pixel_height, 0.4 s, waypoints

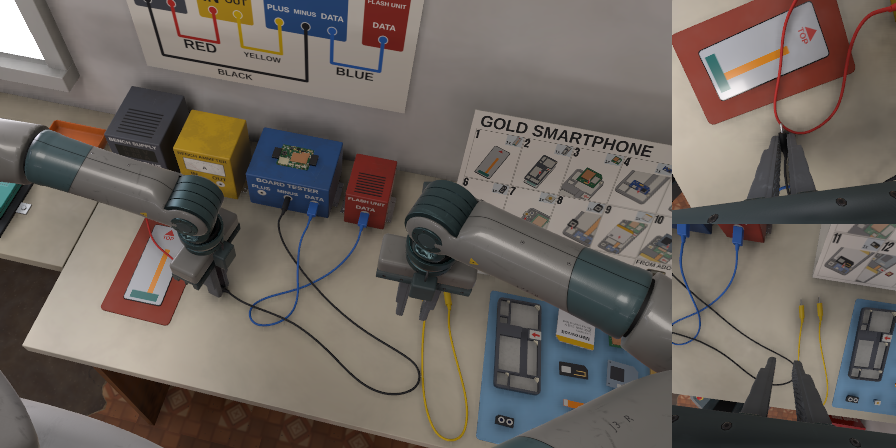R 139 850 382, 0 100 0, 97 0 -22, 25. L -189 972 477, -1 100 0, 44 0 90, 11. Base. Camera 985, 2 85 53, 100 -2 0

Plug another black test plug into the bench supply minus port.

R412307136500500500500 L215281021500502499489 B500500500
